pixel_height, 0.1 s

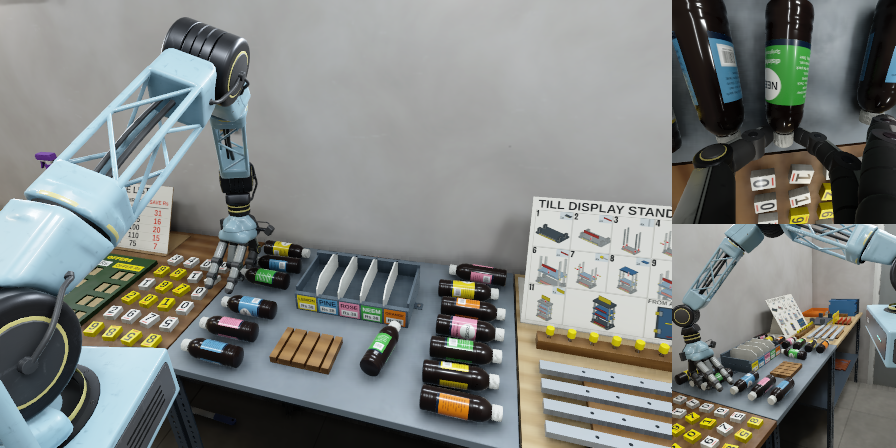R -307 685 1036, -5 99 -14, -38 -15 -91, 22, tips 0 -25 175, 30 116 164, 0 21 178, -30 120 161. Base. Camera 717, -3 47 88, 100 6 0

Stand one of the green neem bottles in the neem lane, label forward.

R244268040500500500485t500507498i500494504m500489496r500492506
